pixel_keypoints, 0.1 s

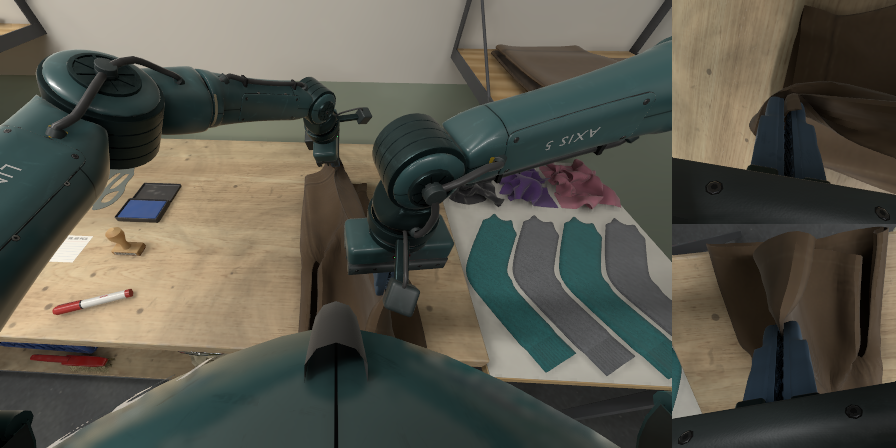R 68 86 384, 1 66 76, -100 7 -5, 3. L -2 -158 675, 18 27 95, -2 96 -28, 3. Base. Head 0 49. Camera 1184, 0 -65 -76

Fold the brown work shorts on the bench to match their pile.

R543491463539579470526580470 L483353487493403490493394487 B500500500
